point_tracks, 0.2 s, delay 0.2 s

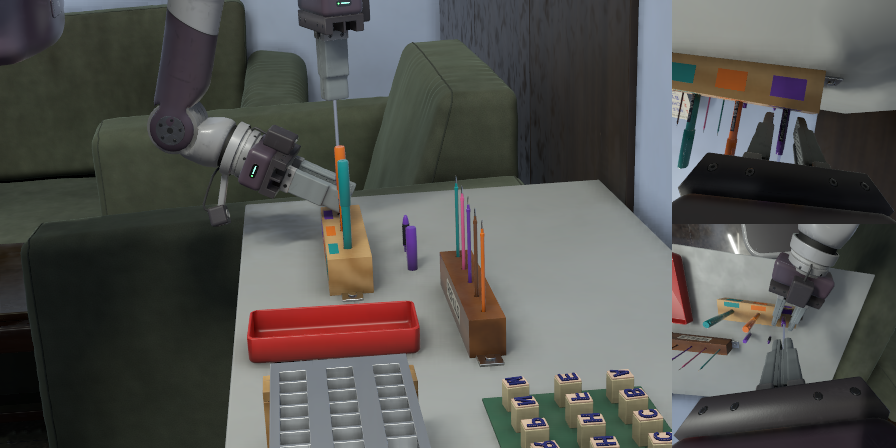R -2 -164 1359, 6 95 31, -36 -27 89, 3. L 7 -36 1400, 92 40 -2, 15 -31 94, 30. Base. Camera 466, -6 -95 -31
0: (327.3, -12.5, 1.321)
1: (336.8, 89.4, 1.348)
2: (330.1, 86.3, 1.369)
10: (252.4, 156.0, 1.402)
11: (343.2, 188.8, 1.423)
12: (337.2, 200.0, 1.377)
base: (0.000, 0.000, 0.000)

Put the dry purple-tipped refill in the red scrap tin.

0: (326.3, -33.2, 1.315)
1: (335.0, 69.5, 1.342)
2: (329.1, 67.1, 1.360)
10: (225.8, 144.7, 1.403)
11: (316.9, 177.6, 1.424)
12: (310.1, 188.4, 1.378)
